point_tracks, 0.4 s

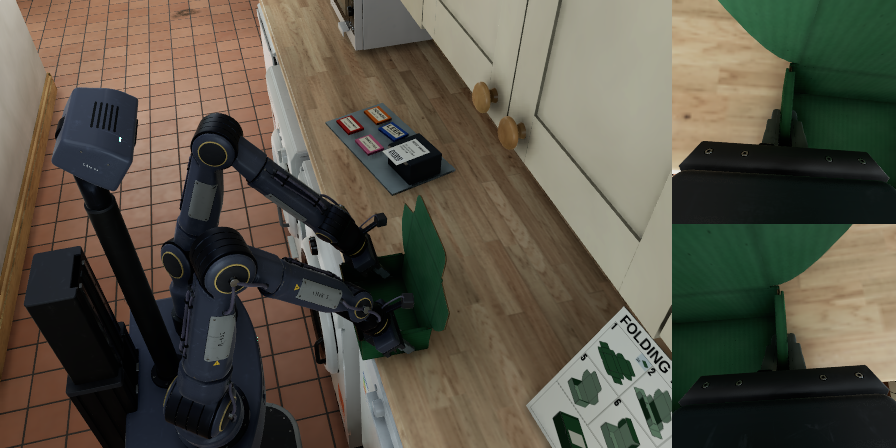R 158 268 1354, 58 51 64, 19 68 -71, 9. L 118 115 1513, 57 52 64, 20 67 -72, 10. Base. Camera 1164, -5 -72 -69
0: (377.4, 321.9, 1.277)
1: (404.3, 338.5, 1.364)
2: (407.9, 349.3, 1.343)
10: (356.0, 245.5, 1.437)
11: (384.0, 273.8, 1.503)
12: (381.0, 265.1, 1.524)
base: (0.000, 0.000, 0.000)

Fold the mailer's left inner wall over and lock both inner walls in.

0: (376.8, 323.0, 1.280)
1: (403.2, 336.5, 1.373)
2: (408.8, 352.7, 1.341)
10: (355.7, 247.2, 1.439)
11: (385.5, 276.9, 1.499)
12: (380.8, 263.8, 1.531)
